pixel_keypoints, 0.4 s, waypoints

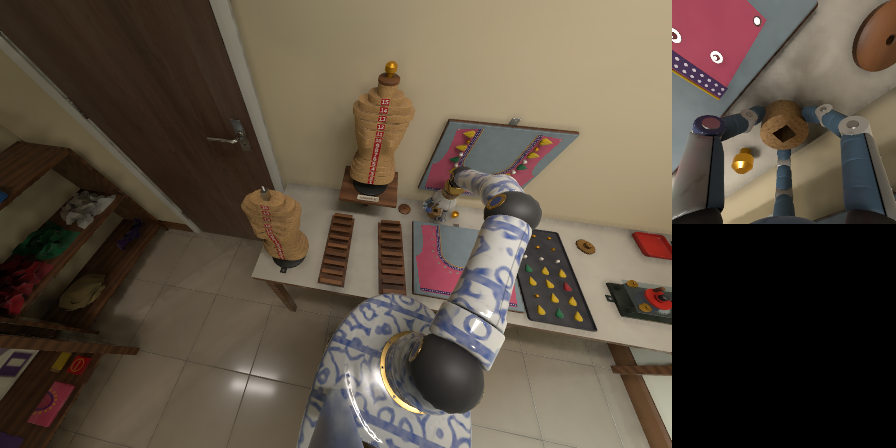R 437 -54 989, 3 41 91, -9 -91 41, 46, tips 0 -32 146, 27 15 146, -26 15 146. Base. Camera 831, 0 -53 -85

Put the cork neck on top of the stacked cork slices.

R610452465600482472597467466t500517494i479488490m521488490 B500500500
